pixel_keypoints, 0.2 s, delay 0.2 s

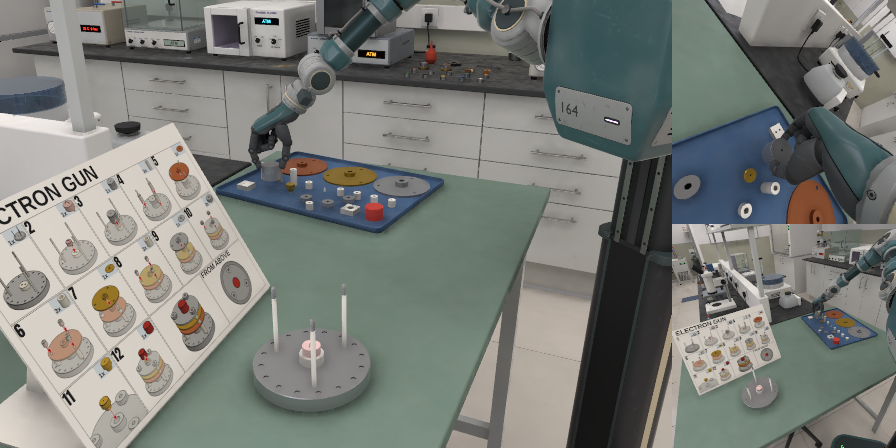R -147 -136 1427, 0 91 41, -100 -1 2, 22, tips 15 21 124, 15 72 125, 7 44 65, -10 41 58, -21 40 52. Base. Camera 523, -1 -91 -41

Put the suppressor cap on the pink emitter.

R431271459440355461428355461t501516497i502485497m500501498r500501498l500501499 B500500500
